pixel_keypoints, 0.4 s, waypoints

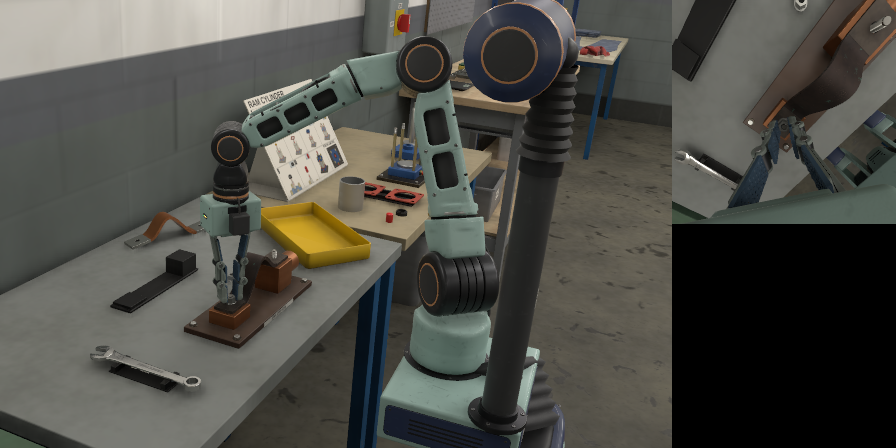R -198 121 1362, -6 93 36, 87 -13 48, 16. Base. Camera 704, 7 -93 -37

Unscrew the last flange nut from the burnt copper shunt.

R394507500389599498399592502
